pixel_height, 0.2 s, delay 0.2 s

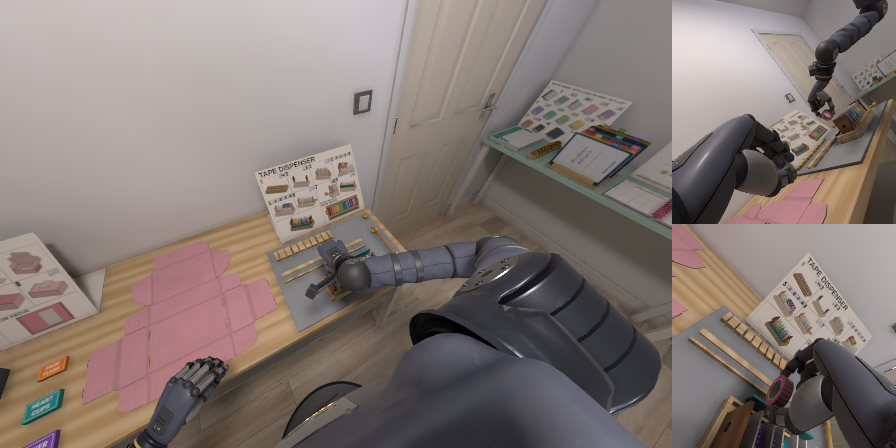R -24 624 384, 0 96 27, -49 -24 84, 24, tips 15 19 124, 15 72 125, 6 44 65, -10 41 58, -21 40 53. L -272 627 87, 35 62 70, -28 79 -55, 5, tips 15 -37 125, 21 -57 125, 4 -57 126, -13 -58 122, -28 -59 109. Base. Head -34 49. Camera 760, 0 75 66, 100 0 0

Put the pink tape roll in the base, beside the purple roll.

R331273137501500499485t501513498i502487497m500501498r500500499l500500499 L220371132500500500499t500500500i500500500m500501499r500499500l500500500 B500500500 E500500
